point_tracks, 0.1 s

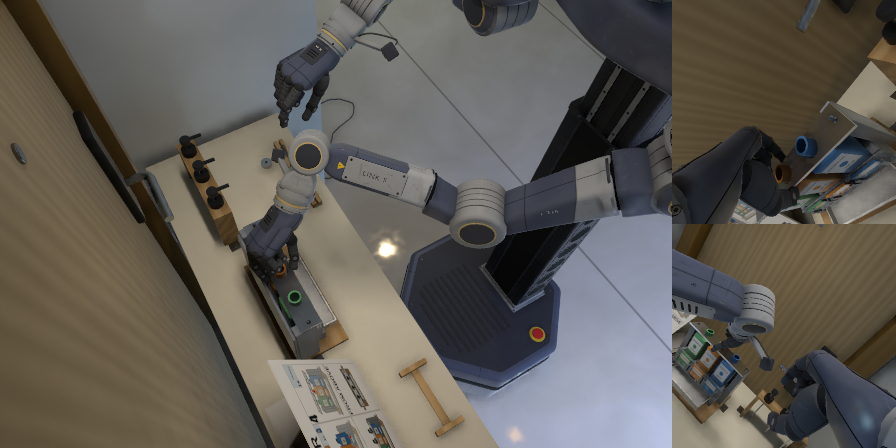R -74 -196 984, -30 71 64, -65 34 -68, 26, tips 15 18 124, 16 75 125, 6 43 74, -10 40 66, -21 39 60. L -104 84 973, 21 77 60, 87 -43 25, 23, tips 15 -20 124, 15 -71 125, 7 -45 63, -10 -43 56, -22 -42 50. Base. Camera 1058, -1 -50 -87
0: (312.5, 57.5, 0.907)
1: (303.4, 114.1, 1.000)
2: (285.8, 119.2, 0.968)
3: (0.015, 0.018, 0.124)
4: (0.016, 0.075, 0.125)
5: (0.006, 0.043, 0.074)
6: (-0.010, 0.040, 0.066)
7: (-0.021, 0.039, 0.060)
10: (258.5, 218.1, 0.901)
11: (288.5, 264.2, 0.978)
12: (267.5, 274.7, 0.968)
13: (0.015, -0.020, 0.124)
14: (0.015, -0.071, 0.125)
15: (0.007, -0.045, 0.063)
16: (-0.010, -0.043, 0.056)
17: (-0.022, -0.042, 0.050)
base: (0.000, 0.000, 0.000)

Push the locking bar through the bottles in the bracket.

0: (312.0, 57.8, 0.907)
1: (303.1, 114.3, 1.000)
2: (285.4, 119.4, 0.969)
6: (-0.010, 0.041, 0.066)
7: (-0.021, 0.039, 0.059)
10: (258.1, 217.9, 0.901)
11: (284.4, 265.9, 0.976)
12: (271.0, 272.6, 0.969)
13: (0.017, -0.043, 0.119)
14: (0.018, -0.050, 0.120)
16: (-0.010, -0.044, 0.056)
